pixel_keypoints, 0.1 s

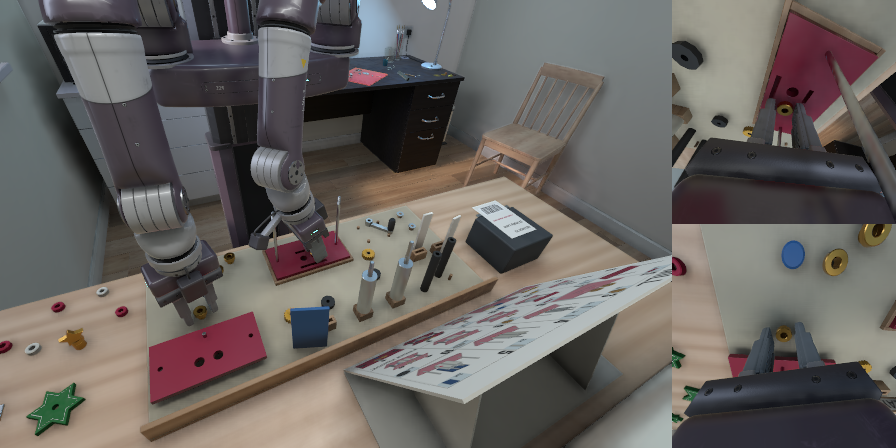R -233 145 528, -5 76 65, 76 -40 52, 31. L -43 53 641, 20 62 76, -58 -55 60, 26. Base. Camera 497, 5 -76 -65

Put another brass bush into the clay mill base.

R344554500357631516369620485 L461481503471526505486549496
